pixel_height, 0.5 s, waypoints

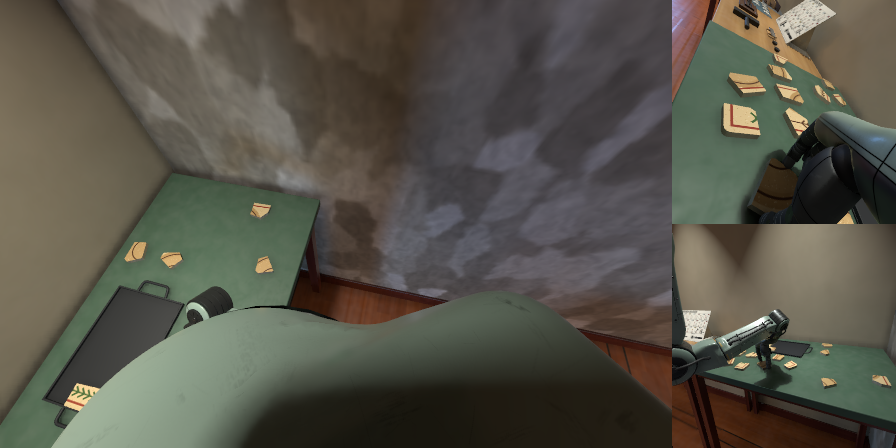R -329 829 70, 0 100 0, -71 0 -70, 41, tips 19 14 149, 19 94 150, 8 52 86, -13 49 76. Base. Camera 850, 0 85 53, 100 0 0

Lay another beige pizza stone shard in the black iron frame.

R203373028500500500485t501511499i501489499m500500494r500501495 B500500500
